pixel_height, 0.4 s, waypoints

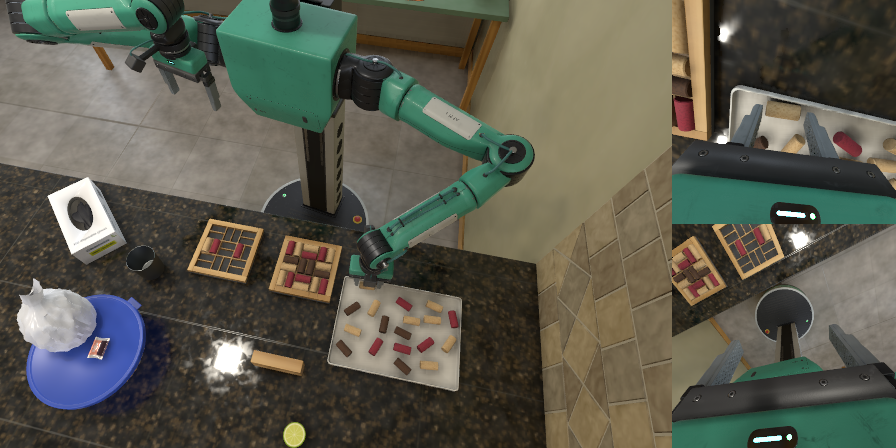R -325 614 693, 0 100 0, -89 0 45, 110. L 96 1011 388, 0 100 -2, 99 0 -14, 53. Base. Camera 1049, 0 87 50, 100 0 0

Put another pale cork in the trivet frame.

R194095435 L367283030500500500500 B500500500
